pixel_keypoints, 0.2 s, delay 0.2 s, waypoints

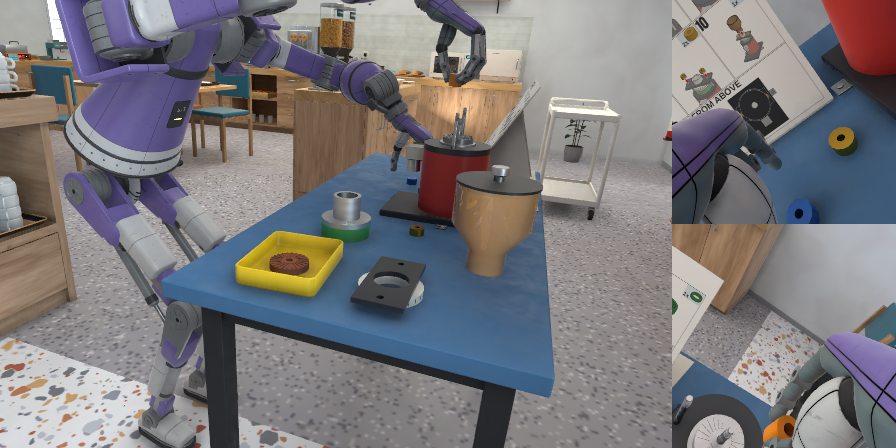R 229 -279 891, -5 94 35, 92 18 -36, 14, tips 16 31 124, 22 59 125, 4 61 125, -12 54 122. L 198 -141 1211, -4 94 35, -93 -16 33, 58, tips 15 3 124, 15 -96 125, 6 -44 74, -10 -40 66. Base. Camera 1057, 4 -94 -34

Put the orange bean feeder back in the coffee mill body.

R633218541619316536629317542t500514496i499493497m501493497 L580346500561414500590419500t500499500i500501500m500500500r500500500 B500500500
